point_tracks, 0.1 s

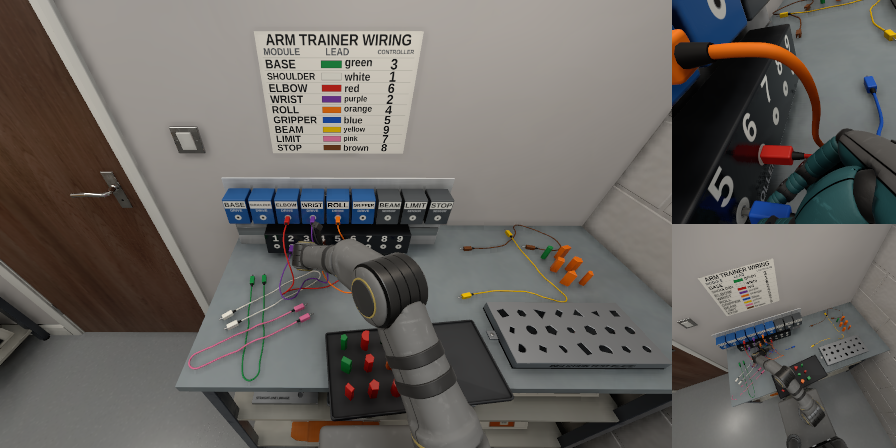R 7 88 852, -12 -6 99, 95 30 13, 2, tips 11 29 104, 13 48 106, 5 38 53. Base. Camera 667, 0 -77 -63
0: (342.8, 257.1, 0.733)
1: (334.0, 249.3, 0.851)
2: (340.5, 251.2, 0.854)
3: (0.011, 0.029, 0.104)
4: (0.013, 0.048, 0.106)
5: (0.005, 0.038, 0.053)
base: (0.000, 0.000, 0.000)

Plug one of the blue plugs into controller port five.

0: (342.5, 256.4, 0.734)
1: (334.0, 248.8, 0.852)
2: (340.0, 250.6, 0.855)
3: (0.015, 0.053, 0.094)
4: (0.018, 0.024, 0.094)
